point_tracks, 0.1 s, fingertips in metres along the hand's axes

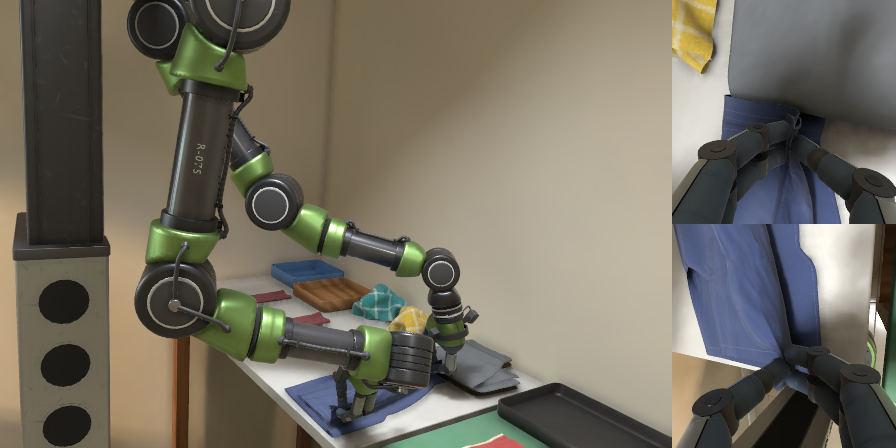R 15 320 1070, -25 75 62, 46 65 -60, 0, tips 0 -4 145, 12 9 147, -12 8 146. L 203 293 1280, -14 72 68, 49 65 -58, 0, tips 0 13 144, 12 -3 147, -12 -3 146. Base. Camera 1376, 6 -98 -20
0: (362.5, 363.1, 0.996)
1: (341.0, 399.3, 1.076)
2: (346.3, 408.7, 1.064)
3 thumb: (0.000, -0.004, 0.145)
4 index: (0.012, 0.009, 0.147)
5 middle: (-0.012, 0.008, 0.146)
10: (446.2, 327.5, 1.198)
11: (433.7, 365.2, 1.274)
12: (428.2, 357.8, 1.286)
13 thumb: (0.000, 0.013, 0.144)
14 index: (0.012, -0.003, 0.147)
15 middle: (-0.012, -0.003, 0.146)
base: (0.000, 0.000, 0.000)

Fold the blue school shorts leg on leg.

0: (358.2, 345.6, 1.001)
1: (338.7, 385.3, 1.079)
2: (344.2, 394.2, 1.067)
3 thumb: (0.000, 0.023, 0.128)
4 index: (0.012, -0.013, 0.136)
5 middle: (-0.012, -0.012, 0.136)
10: (443.6, 319.1, 1.205)
11: (432.2, 359.2, 1.276)
12: (426.4, 352.0, 1.289)
13 thumb: (0.000, -0.011, 0.132)
14 index: (0.012, 0.018, 0.135)
15 middle: (-0.012, 0.017, 0.135)
